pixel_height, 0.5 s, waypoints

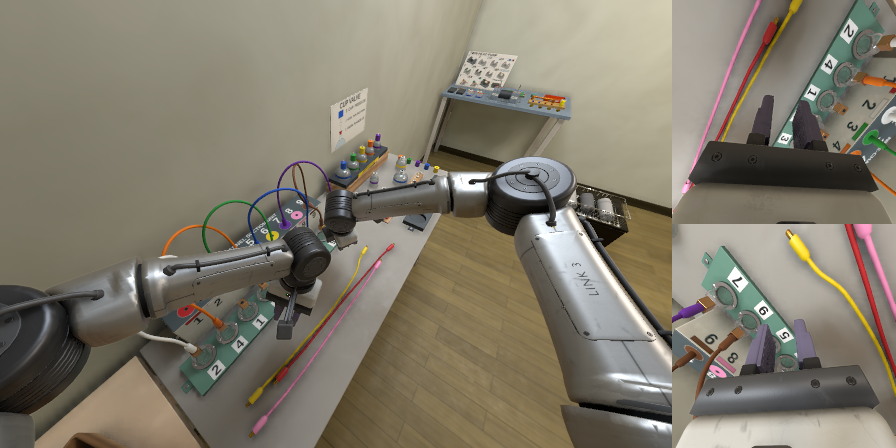R 16 511 421, 3 95 30, 42 26 -87, 27. L -105 488 195, -28 93 -25, -94 -21 28, 27. Base. Camera 611, 0 73 69, 100 0 0

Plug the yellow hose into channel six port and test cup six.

R352245074524467449500 L274348084456522507500 B500500500
